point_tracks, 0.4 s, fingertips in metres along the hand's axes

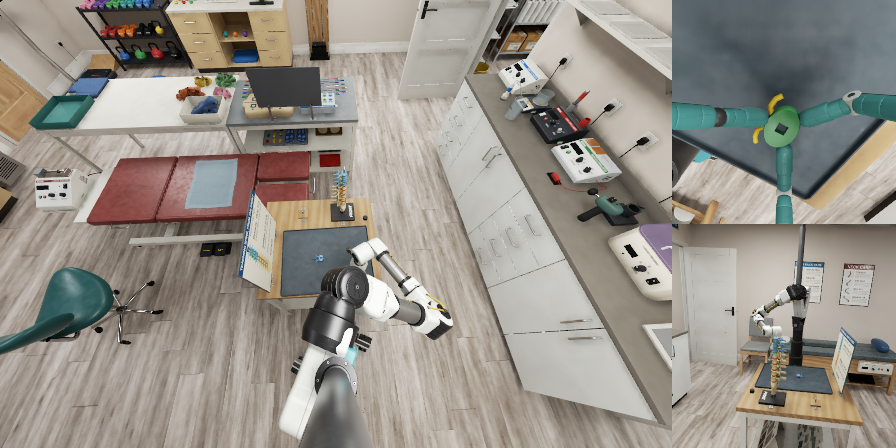R 109 266 1223, -1 47 88, 99 -11 7, 29, tips 0 -21 167, 18 11 167, -17 10 167. Base. Head -69 61. Camera 2030, 0 -48 -88
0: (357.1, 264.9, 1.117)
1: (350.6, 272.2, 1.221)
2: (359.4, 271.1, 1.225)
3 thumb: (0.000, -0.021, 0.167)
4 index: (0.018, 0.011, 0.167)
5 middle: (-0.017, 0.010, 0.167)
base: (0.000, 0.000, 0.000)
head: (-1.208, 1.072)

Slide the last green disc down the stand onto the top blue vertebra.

0: (355.9, 246.6, 1.061)
1: (350.6, 254.9, 1.168)
2: (357.0, 254.2, 1.170)
3 thumb: (0.000, -0.019, 0.166)
4 index: (0.016, 0.009, 0.167)
5 middle: (-0.016, 0.009, 0.166)
